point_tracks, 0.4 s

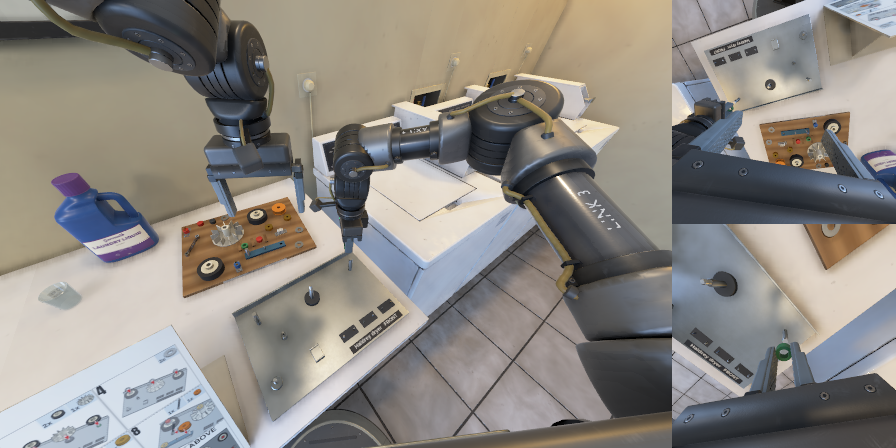R 34 58 630, 0 72 69, -9 -69 72, 20. L -123 -31 395, 0 72 69, -100 6 -7, 110. Base. Camera 608, 0 -72 -69
0: (349.0, 211.4, 0.547)
1: (348.0, 249.1, 0.616)
2: (346.1, 238.4, 0.645)
10: (247.2, 138.7, 0.313)
11: (227.7, 207.6, 0.391)
12: (302.6, 203.5, 0.400)
base: (0.000, 0.000, 0.000)

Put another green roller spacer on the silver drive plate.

0: (348.0, 211.4, 0.547)
1: (347.1, 248.4, 0.618)
2: (345.5, 239.2, 0.642)
10: (245.4, 139.0, 0.311)
11: (226.3, 208.0, 0.390)
12: (301.4, 203.8, 0.398)
base: (-0.001, 0.000, -0.022)
